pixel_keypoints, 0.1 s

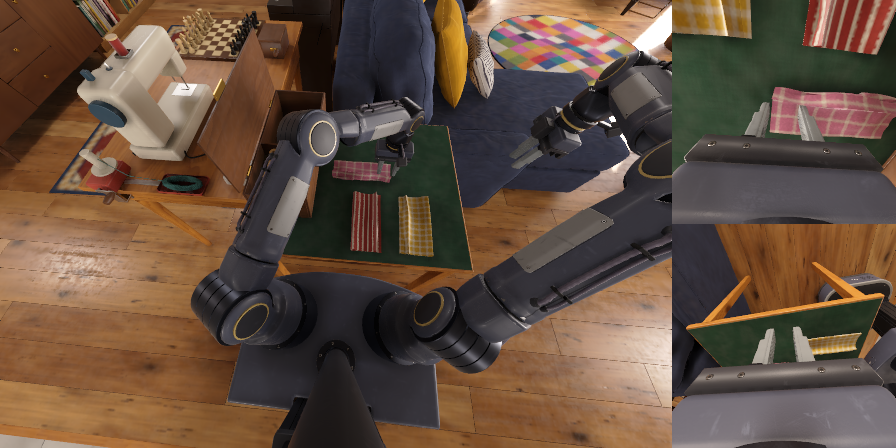R 492 -177 608, -20 39 90, -17 89 -42, 26. L 177 -185 785, -3 43 90, -100 -9 1, 41. Base. Head 6 64. Camera 655, 0 -43 -90

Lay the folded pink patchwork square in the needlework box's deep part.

R728350500 L557385508541421508558423507 B500500500
